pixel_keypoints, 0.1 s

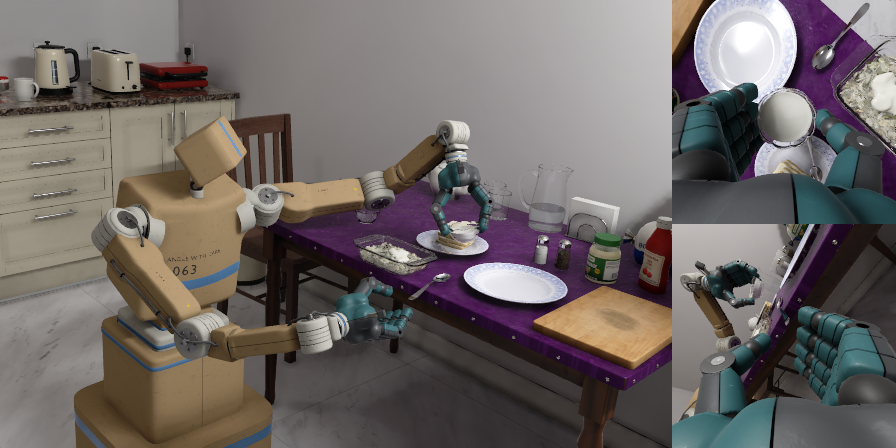R 130 201 1846, 67 -17 72, 28 96 -2, 36, tips 0 -32 180, 43 30 183, 14 30 183, -14 30 183, -43 30 183. L 363 3 2088, 11 99 -11, -99 12 7, 77, tips 0 57 180, 43 -46 184, 14 -46 184, -14 -46 184, -43 -46 184. Camera 765, 6 -95 -32

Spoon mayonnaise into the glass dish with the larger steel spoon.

R521639502549603502555636502t500500500i500500500m500500500r500500500l500500500 L621438500613502500641497500t500470496i500513498m500514498r500514498l500513498
